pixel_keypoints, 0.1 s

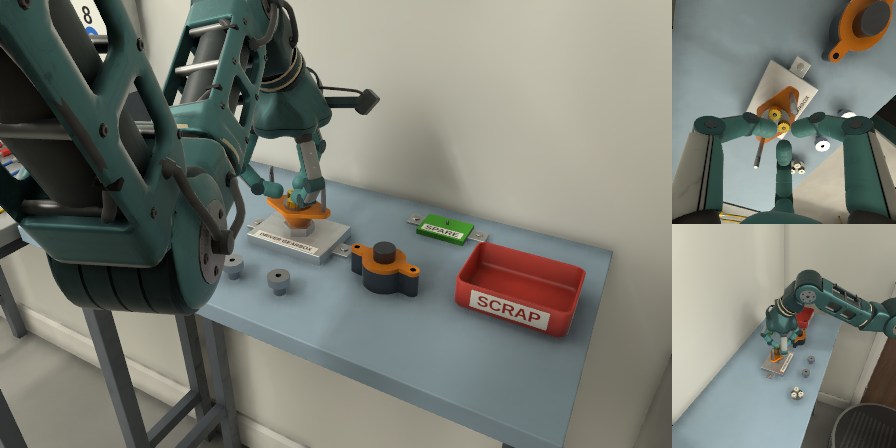R -54 -33 681, 1 85 52, -49 46 -74, 19, tips 0 -18 136, 15 9 136, -15 9 137. Base. Camera 393, -1 -85 -52

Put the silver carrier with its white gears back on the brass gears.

R449291482464426487444447481i500500500m501499500 B500500500
